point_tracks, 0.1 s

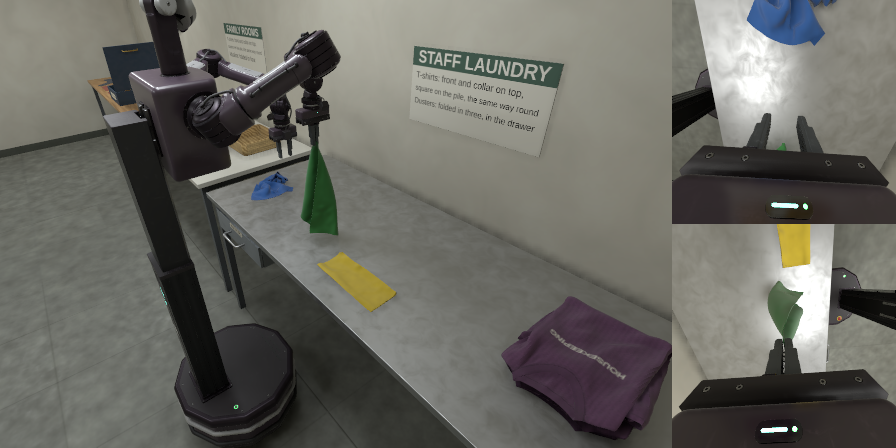R -76 -294 1358, 3 84 54, -81 34 -48, 2. L -221 -305 1662, 3 84 54, 82 -34 47, 37. Base. Camera 1693, -4 -84 -54
0: (311.2, 106.4, 1.293)
1: (316.0, 139.6, 1.363)
2: (310.9, 141.1, 1.352)
10: (281.3, 126.0, 1.597)
11: (289.9, 151.4, 1.676)
12: (278.5, 154.6, 1.649)
base: (0.000, 0.000, 0.000)

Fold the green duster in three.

0: (311.2, 106.4, 1.295)
1: (316.3, 139.5, 1.365)
2: (310.7, 141.1, 1.354)
10: (281.4, 126.1, 1.599)
11: (290.0, 151.4, 1.678)
12: (278.6, 154.7, 1.651)
base: (-0.011, -0.028, -0.001)
